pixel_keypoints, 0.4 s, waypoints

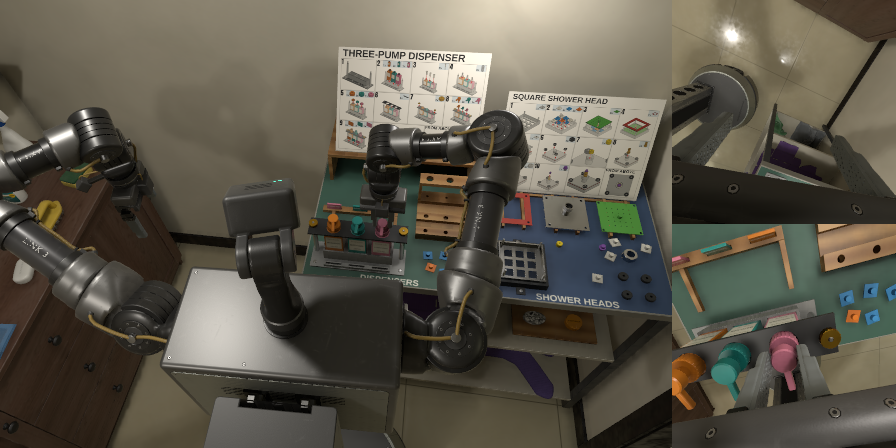R 122 -5 1277, 6 58 81, 99 10 -14, 29. L -447 -27 1152, 5 59 81, -5 -81 59, 110. Base. Camera 2057, -6 -59 -81

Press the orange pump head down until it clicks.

R546449495534492496557495495 L290431500 B500500500
